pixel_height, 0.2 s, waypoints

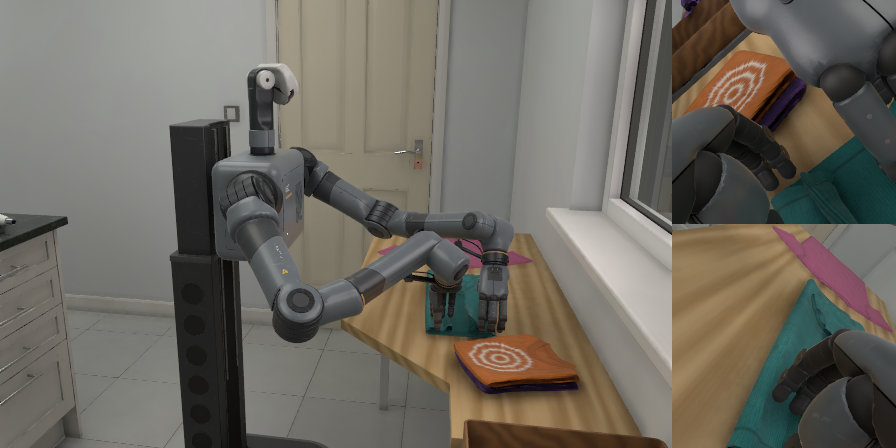R 249 580 1285, 2 100 9, 17 -9 98, 39, tips 16 19 123, 26 75 124, 6 75 125, -15 75 121. L 361 581 1268, 1 100 4, 19 -4 98, 40, tips 16 -19 124, 26 -74 125, 6 -75 125, -15 -75 121. Base. Camera 614, 0 26 97, 100 0 0

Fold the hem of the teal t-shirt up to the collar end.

R437319027499500499499t500500500i500499500m500499500r500500500 L485323027500499499499t500500500i500500500m500500500r500500500 B500500500
